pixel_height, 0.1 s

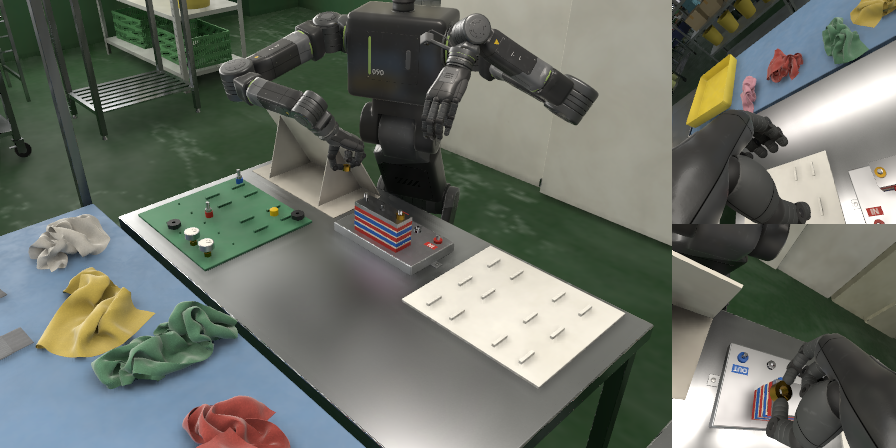R 15 772 1531, 0 100 1, 93 0 36, 8, tips 18 30 106, 18 62 108, 7 45 62, -10 42 56, -22 41 51. L 222 581 1365, 0 100 0, 58 0 82, 67, tips 15 -5 125, 21 -88 126, 4 -88 125, -12 -88 122, -27 -87 110. Base. Camera 968, -1 52 85, 100 2 0

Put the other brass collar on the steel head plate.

R362179179499500500492t500507497i501492496m500500500r500500500l501499500 L437126387500500500499t500500500i500500500l500497500 B500500500
